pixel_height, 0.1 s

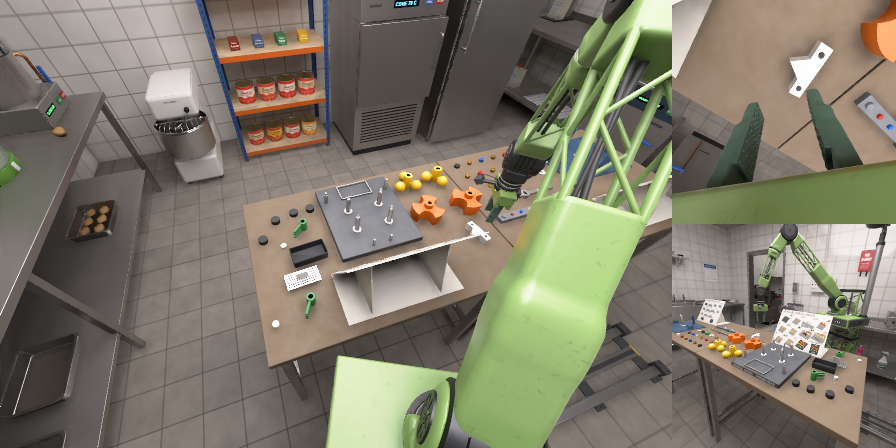R 530 715 640, 0 100 0, 28 0 96, 46. Base. Camera 872, 0 77 64, 100 0 0

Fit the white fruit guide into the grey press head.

R486217143 B500500500
